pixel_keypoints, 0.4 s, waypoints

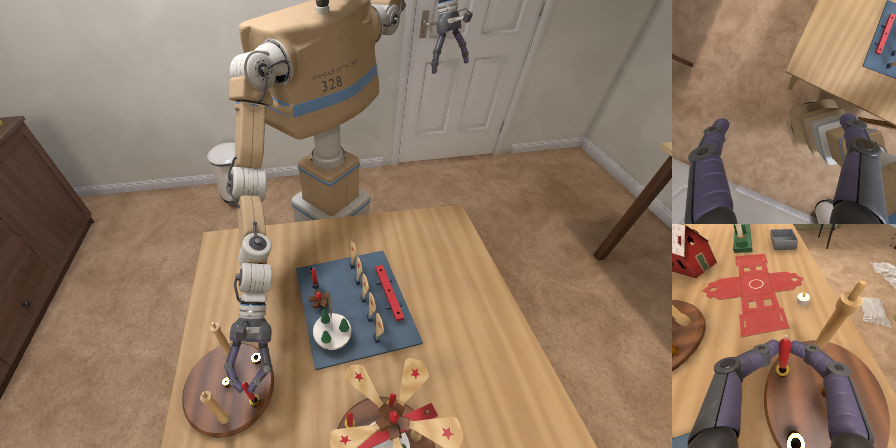R -197 356 768, -5 99 -14, -100 -4 8, 8, tips 0 -12 145, 0 13 146. L 375 -523 1139, 20 87 45, -83 40 -40, 126, tips 0 75 146, 0 -74 147. Base. Camera 920, -3 -70 -71

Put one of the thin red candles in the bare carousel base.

R415655502415739503406738502t500514494i500480491 L611198500 B500500500
